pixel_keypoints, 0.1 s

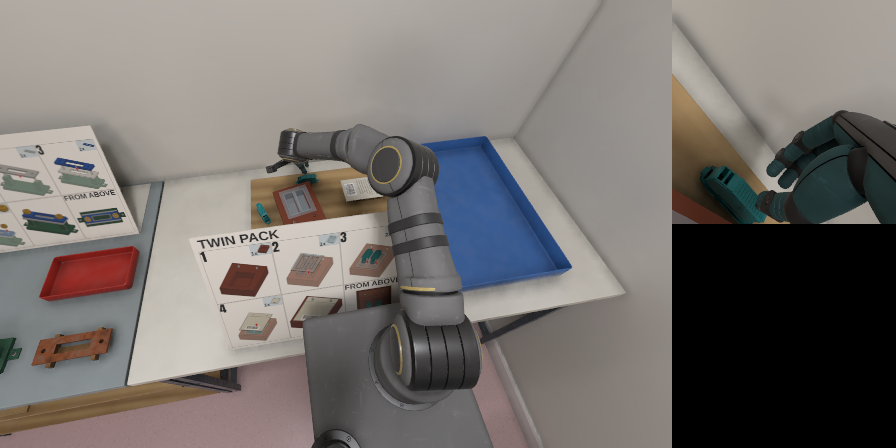R -96 -170 890, 17 51 85, -16 -83 53, 13, tips 13 27 104, 18 52 105, 4 52 105. Base. Head -10 57. Camera 732, 0 -54 -84

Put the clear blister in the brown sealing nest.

R456373504468424500467408507t500494500i500506500m500506500 B500500500 E500499
